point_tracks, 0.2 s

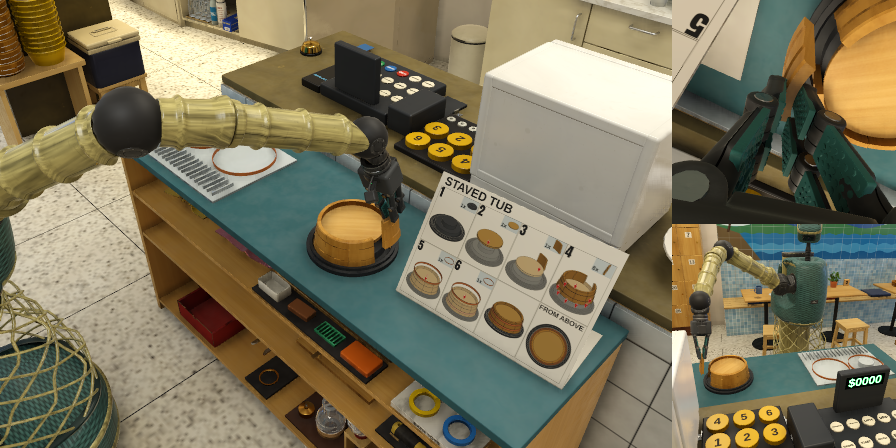R 132 -36 1470, 29 62 73, -79 -27 55, 10. Camera 1052, 0 -78 -62
0: (379.2, 172.7, 1.383)
1: (397.1, 209.4, 1.462)
2: (386.5, 206.1, 1.478)

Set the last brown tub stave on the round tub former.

0: (375.2, 177.6, 1.399)
1: (391.2, 212.6, 1.482)
2: (384.1, 210.3, 1.493)
